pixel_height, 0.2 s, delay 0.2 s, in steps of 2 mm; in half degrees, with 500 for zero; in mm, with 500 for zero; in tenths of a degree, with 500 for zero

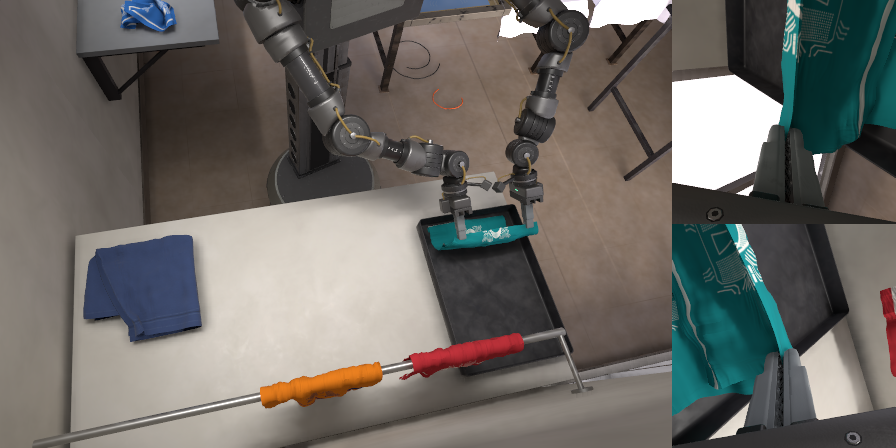R 433 1125 472, 26 62 -74, -1 -77 -64, 2. L 636 1125 513, 26 62 -74, 1 77 64, 2. Base. Camera 2089, 6 91 40, 100 -7 0

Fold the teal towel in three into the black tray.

R460243472501500500501 L527231472501499499498 B500500500
